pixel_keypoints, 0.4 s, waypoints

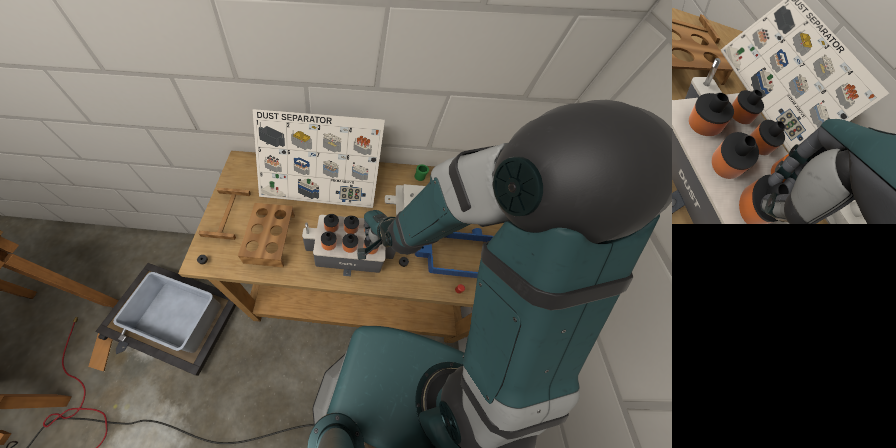R 99 40 781, 0 53 85, -22 -83 51, 9, tips 16 30 124, 20 53 125, 3 54 125. Base. Head 21 58. Camera 825, 0 -53 -85

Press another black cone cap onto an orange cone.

R540485498536528496532511501t500495500i500505500m500505500 B500500500
